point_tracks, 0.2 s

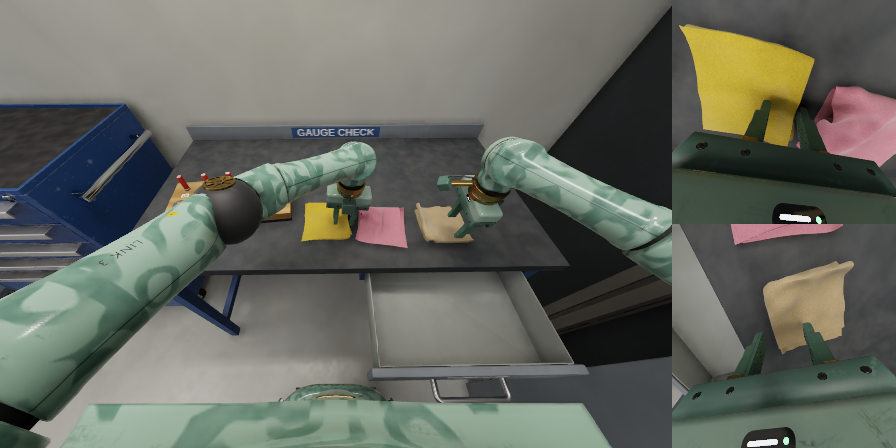R 308 -1 572, 0 52 86, -1 -86 52, 51. L 23 -11 654, -10 61 78, 100 7 7, 36. Base. Head 0 52. Camera 1343, 0 -62 -79
0: (482.2, 192.7, 0.469)
1: (459.8, 234.9, 0.553)
2: (451.8, 211.0, 0.590)
10: (348.7, 189.2, 0.560)
11: (352.2, 220.0, 0.656)
12: (333.2, 218.6, 0.652)
base: (0.000, 0.000, 0.000)
head: (-0.001, 0.906)

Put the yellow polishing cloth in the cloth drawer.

0: (482.0, 192.6, 0.469)
1: (459.7, 234.7, 0.553)
2: (451.7, 210.8, 0.590)
10: (346.9, 189.6, 0.562)
11: (348.6, 220.1, 0.657)
12: (332.9, 218.9, 0.654)
base: (0.000, 0.000, 0.001)
